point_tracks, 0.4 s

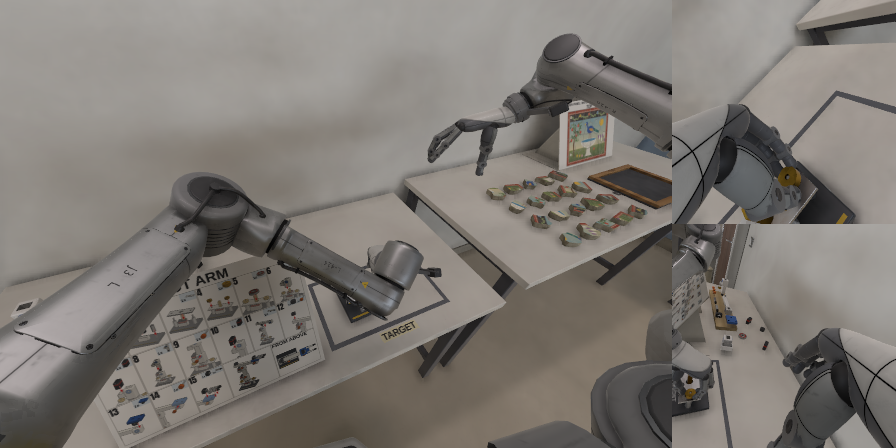R 302 -150 605, -23 82 53, -94 -33 12, 104, tips 9 -10 133, 25 112 135, 6 113 135, -11 113 131. L 128 150 680, 0 73 68, 7 68 -73, 18, tips 16 -33 134, 26 -67 135, 7 -66 135, -11 -46 60. Base. Camera 640, 0 -75 -66
0: (481.6, 112.4, 0.541)
1: (480.2, 170.7, 0.597)
2: (431.2, 155.7, 0.612)
3: (0.009, -0.010, 0.133)
4: (0.025, 0.112, 0.135)
5: (0.006, 0.113, 0.135)
6: (-0.011, 0.113, 0.131)
10: (386.7, 248.2, 0.598)
11: (381.7, 282.0, 0.666)
12: (379.0, 270.7, 0.694)
13: (0.016, -0.033, 0.134)
14: (0.026, -0.067, 0.135)
15: (0.007, -0.066, 0.135)
16: (-0.011, -0.046, 0.060)
base: (0.000, 0.000, 0.000)

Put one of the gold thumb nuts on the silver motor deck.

0: (481.5, 112.4, 0.541)
1: (480.2, 170.7, 0.597)
2: (431.2, 155.8, 0.612)
5: (0.007, 0.113, 0.135)
10: (386.6, 248.8, 0.598)
11: (381.9, 283.5, 0.664)
12: (378.7, 270.3, 0.696)
13: (0.015, -0.029, 0.134)
14: (0.026, -0.072, 0.136)
15: (0.007, -0.071, 0.136)
